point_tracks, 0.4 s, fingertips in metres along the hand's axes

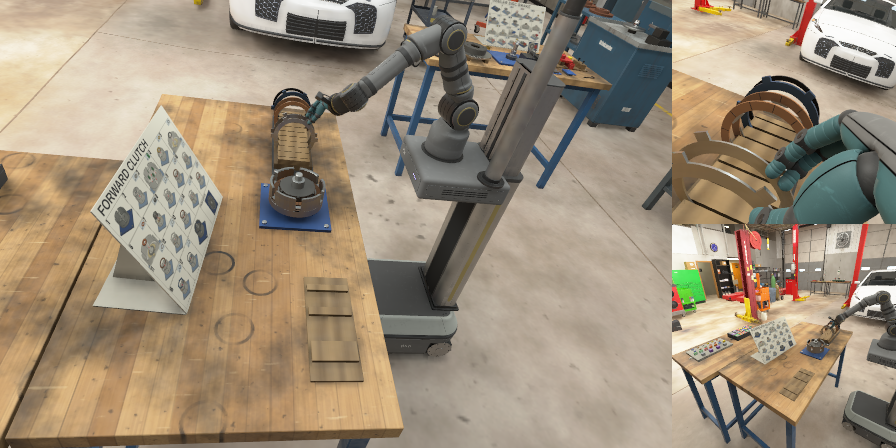R -82 -337 1401, -65 54 54, -2 -72 69, 23, tips 13 22 104, 20 57 106, 6 57 105. Base. Camera 1660, 17 -76 -63
0: (333.6, 91.5, 1.336)
1: (309.2, 121.5, 1.386)
2: (309.4, 114.0, 1.416)
3 thumb: (0.013, 0.022, 0.104)
4 index: (0.020, 0.057, 0.106)
5 middle: (0.006, 0.057, 0.105)
base: (0.000, 0.000, 0.000)

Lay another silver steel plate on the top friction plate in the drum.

0: (333.2, 92.8, 1.339)
1: (308.9, 122.4, 1.389)
2: (309.2, 115.3, 1.418)
3 thumb: (0.013, 0.023, 0.104)
4 index: (0.020, 0.054, 0.105)
5 middle: (0.006, 0.055, 0.105)
